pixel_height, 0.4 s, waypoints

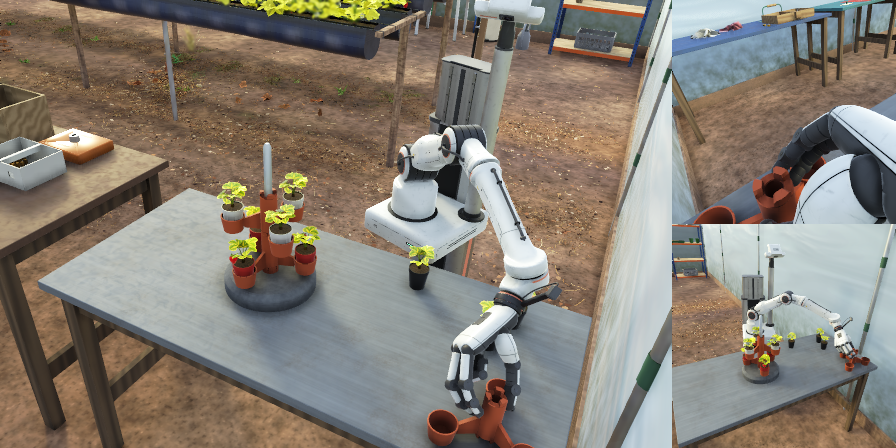R 343 877 751, 14 74 -65, -98 0 -21, 50, tips 22 31 176, 34 102 178, 9 104 178, -14 57 92, -30 56 84. Base. Camera 967, 2 53 85, 100 -4 0

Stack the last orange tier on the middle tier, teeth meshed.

R491403089500500500504t500497500i500503500m500500501r500500502l501500501 B500500500
